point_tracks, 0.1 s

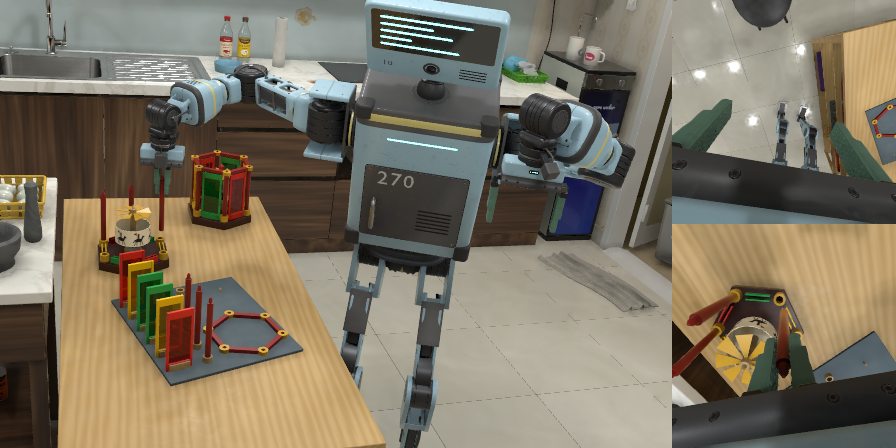R -470 -94 2121, -11 91 40, 99 7 11, 13. L 356 -7 1508, -11 91 40, -98 -16 9, 110. Base. Camera 1025, 11 -91 -41
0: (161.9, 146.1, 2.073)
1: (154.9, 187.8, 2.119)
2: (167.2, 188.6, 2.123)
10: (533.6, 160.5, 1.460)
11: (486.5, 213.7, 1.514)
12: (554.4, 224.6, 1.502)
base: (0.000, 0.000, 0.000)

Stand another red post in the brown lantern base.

0: (160.9, 149.8, 2.093)
1: (155.1, 190.9, 2.140)
2: (165.2, 191.6, 2.144)
10: (533.4, 160.8, 1.459)
11: (486.4, 214.1, 1.514)
12: (554.3, 224.9, 1.502)
